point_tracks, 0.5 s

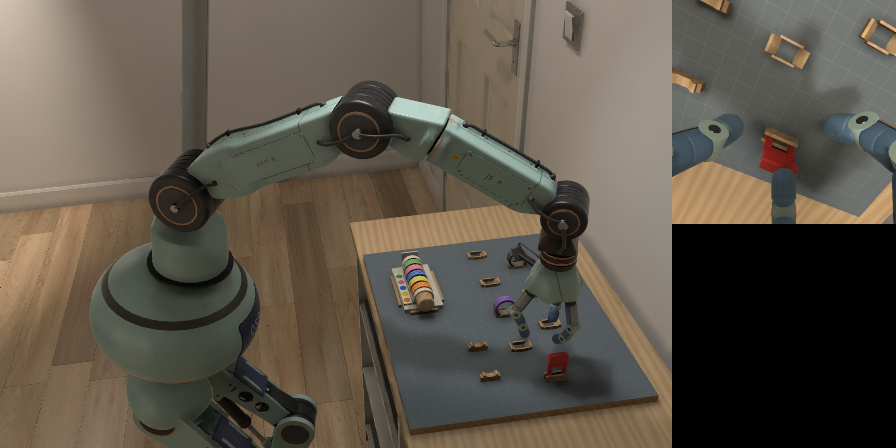R 374 186 1382, 4 83 56, 100 -7 2, 51, tips 0 -39 147, 34 19 147, -20 11 146. Base. Camera 1041, -6 -83 -55
0: (554.6, 274.4, 1.315)
1: (526.7, 329.4, 1.381)
2: (566.7, 326.7, 1.383)
3: (0.000, -0.039, 0.147)
4: (0.034, 0.019, 0.147)
5: (-0.020, 0.011, 0.146)
base: (0.000, 0.000, 0.000)

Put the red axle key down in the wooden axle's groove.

0: (578.9, 282.4, 1.292)
1: (550.8, 339.5, 1.356)
2: (590.3, 334.2, 1.361)
3: (0.000, -0.039, 0.146)
